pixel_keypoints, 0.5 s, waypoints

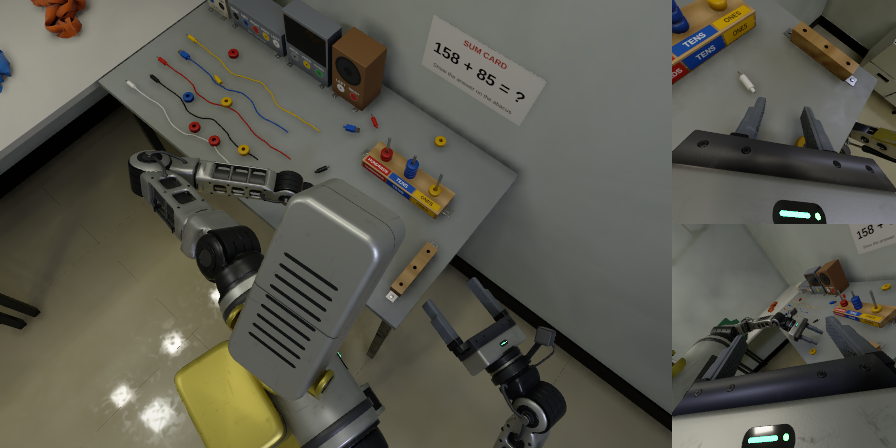R 202 124 790, -53 -75 40, 78 -23 59, 110. L 45 5 1129, 72 40 56, -20 90 -39, 50. Base. Camera 1092, 1 -40 -92

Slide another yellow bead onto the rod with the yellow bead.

R662696500 L456480500487539494498502493 B500500500
